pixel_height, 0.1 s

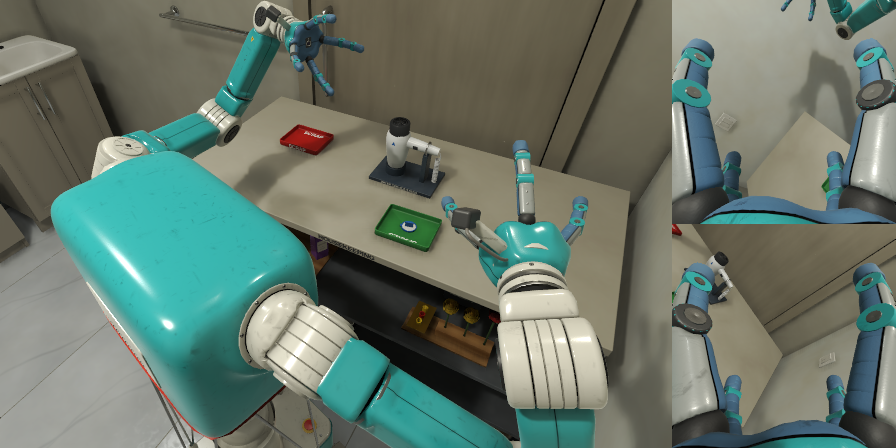R 204 327 378, 18 7 98, 98 -13 -17, 126, tips 0 -73 123, 72 0 123, 0 72 123, -72 0 123. L -15 333 832, 60 7 -79, -80 0 -60, 126, tips 0 73 123, 73 0 123, 0 -73 123, -73 0 123. Base. Camera 796, -1 69 73, 100 1 0

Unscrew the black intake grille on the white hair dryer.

R511204469 L329056463 B506505428
